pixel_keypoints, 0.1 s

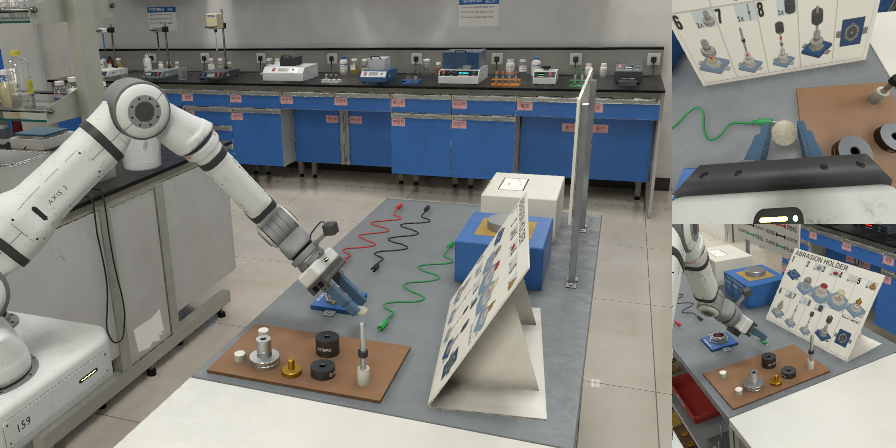R 41 162 1421, 71 70 -2, -33 31 -89, 37. Base. Camera 677, -4 -95 -32

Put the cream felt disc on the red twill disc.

R464546513509593525507609528
